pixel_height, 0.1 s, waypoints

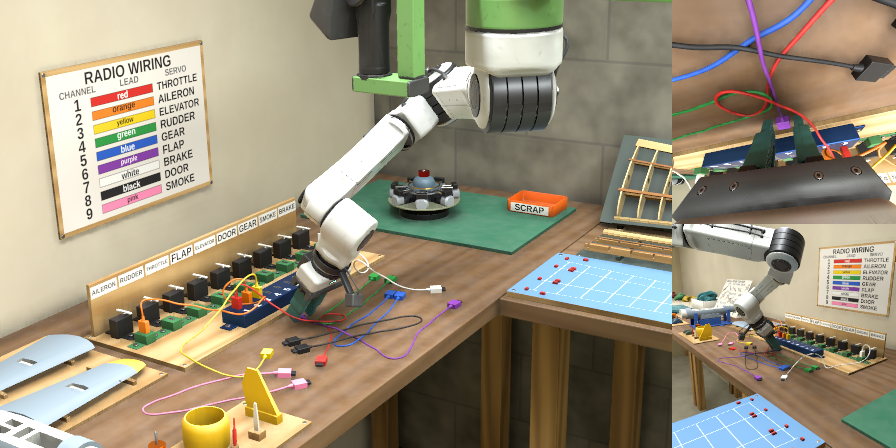R -89 734 1759, -42 82 38, -67 0 -74, 28. Base. Camera 756, -1 31 95, 100 3 0

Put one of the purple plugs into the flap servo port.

R301310018 B500500500
